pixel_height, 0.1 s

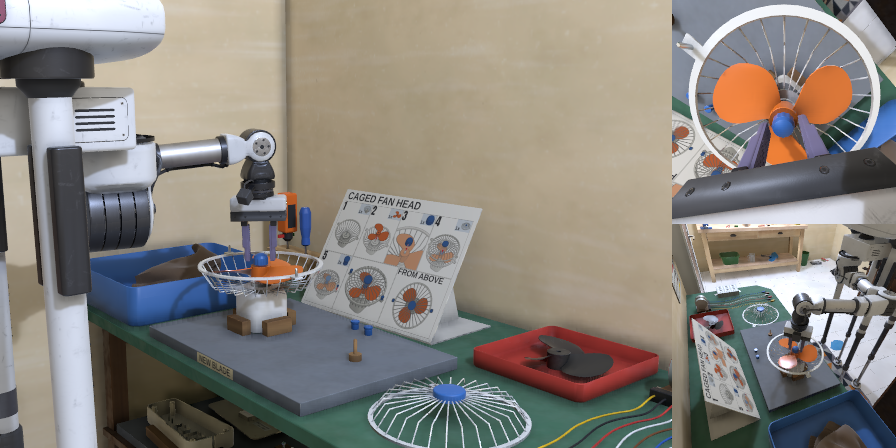R -155 352 1661, 2 100 1, -100 2 -1, 40. Base. Camera 530, 0 17 99, 100 0 0

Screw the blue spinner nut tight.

R259253178499443500500
